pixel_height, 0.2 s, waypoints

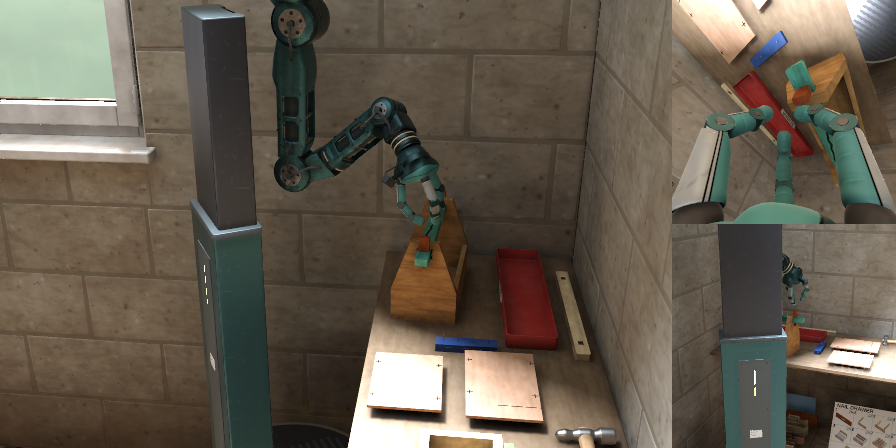R 196 651 1608, 30 95 -10, -26 18 95, 30, tips 0 -24 153, 20 12 153, -20 12 153. Base. Camera 921, -1 38 92, 100 1 0

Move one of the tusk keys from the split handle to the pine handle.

R424218263503501504501t500500500i500500500m500500500 B500500500
